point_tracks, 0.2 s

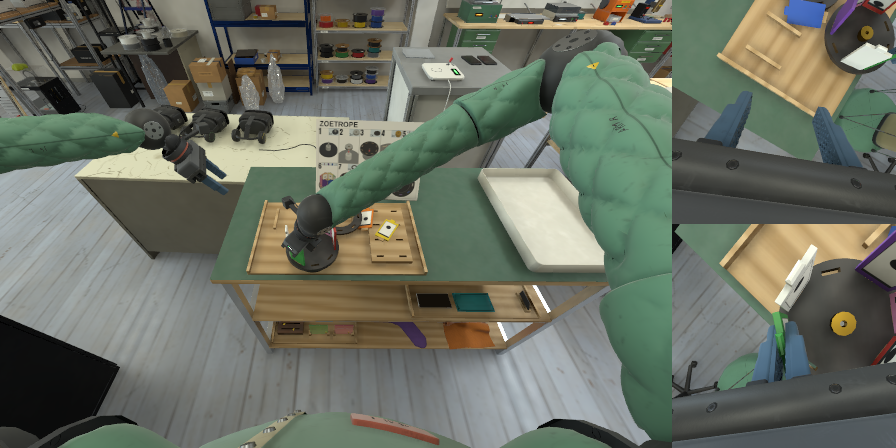R -116 67 744, -36 42 83, 56 -62 55, 5. L -327 -120 748, 47 45 76, 34 71 -62, 64. Base. Head 0 48. Camera 746, 0 -66 -75
0: (305.3, 229.7, 0.644)
1: (291.3, 249.4, 0.737)
2: (297.0, 243.5, 0.751)
10: (182.7, 154.0, 0.656)
11: (221.9, 190.4, 0.722)
12: (220.0, 172.7, 0.774)
base: (0.000, 0.000, 0.000)
head: (0.007, 0.837)

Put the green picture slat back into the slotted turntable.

0: (310.2, 229.1, 0.645)
1: (295.1, 250.3, 0.735)
2: (298.8, 245.1, 0.747)
10: (182.7, 153.9, 0.656)
11: (221.9, 190.3, 0.721)
12: (220.0, 172.6, 0.774)
head: (0.006, 0.835)
